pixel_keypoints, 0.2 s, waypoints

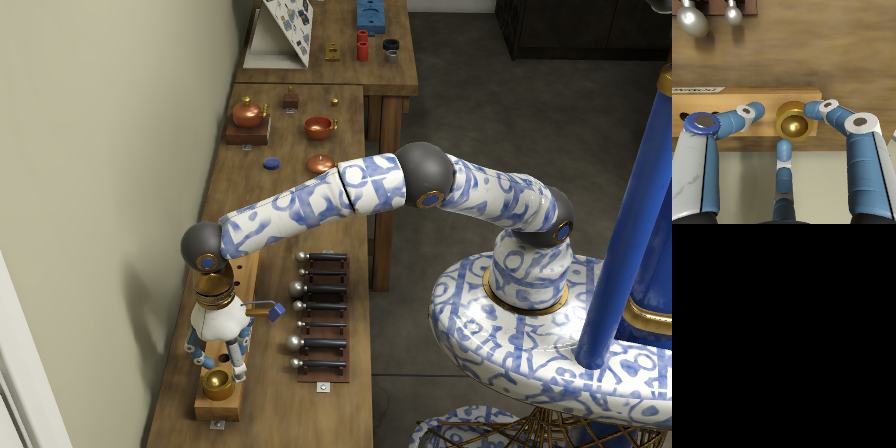R -178 228 1245, 4 77 63, -52 56 -65, 48, tips 0 -31 146, 28 16 147, -28 16 146. Base. Camera 1060, 1 -77 -63

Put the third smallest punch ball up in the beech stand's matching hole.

R422609534444667526428696538t500506500i493496500m506496500 B500500500
